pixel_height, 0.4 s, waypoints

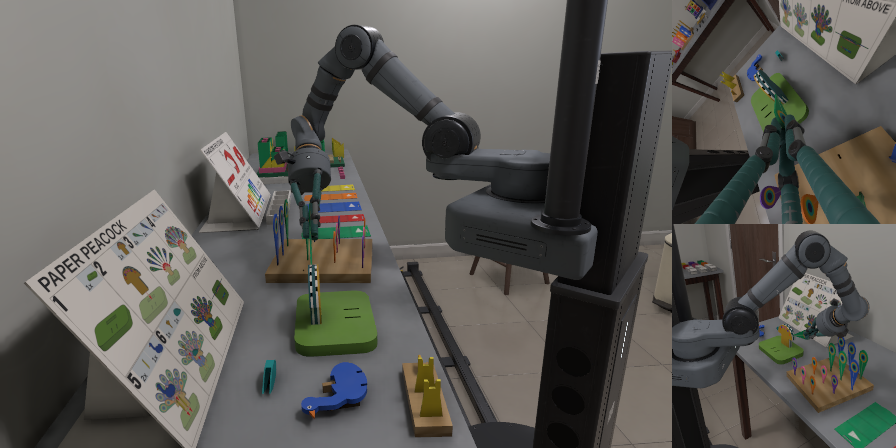R -67 334 937, 3 65 -76, -100 -1 -5, 8. Base. Camera 476, -1 32 95, 100 4 0

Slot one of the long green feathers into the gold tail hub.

R311232142499500499515 B500500500
